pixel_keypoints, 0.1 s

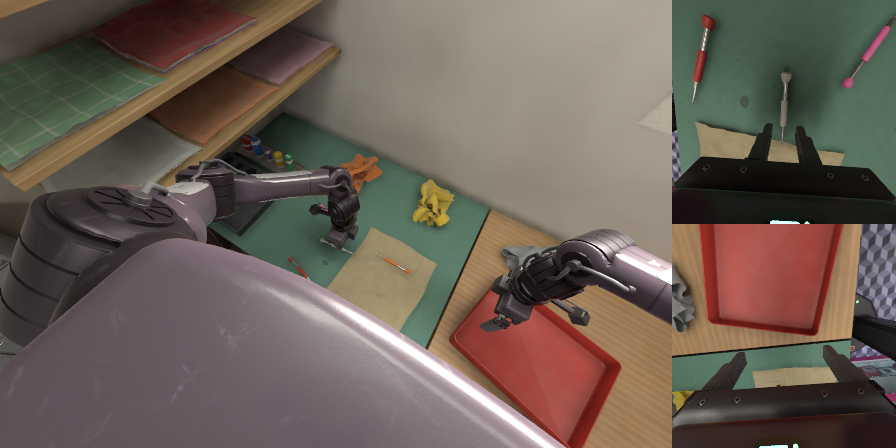R 381 195 647, 0 51 86, -57 71 -41, 110. L 20 59 877, 0 51 86, 44 -77 45, 32. Base. Head 35 59. Camera 839, 0 -51 -86

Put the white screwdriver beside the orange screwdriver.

R687597500 L502502534504520529497538530 B500500500
